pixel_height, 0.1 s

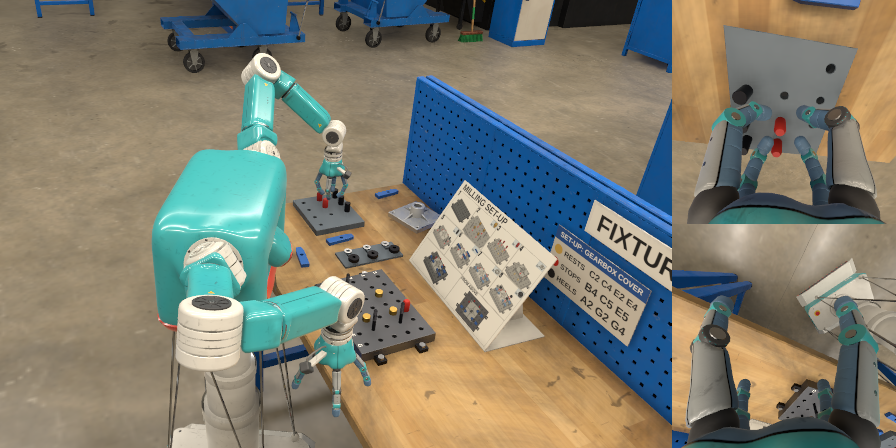R 49 913 865, -1 100 0, -12 0 99, 126, tips 0 -73 123, 72 0 123, 0 72 123, -72 0 123. L 44 980 1774, 0 100 0, -21 0 -98, 40, tips 0 27 123, 27 0 123, 0 -27 123, -27 0 123. Base. Camera 1079, 3 53 85, 100 -6 0

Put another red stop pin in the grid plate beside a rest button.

R331381166t500500500i500500500m500500500 L325191084501502500501t500500500i500500500m500500500r500500500 B500500500
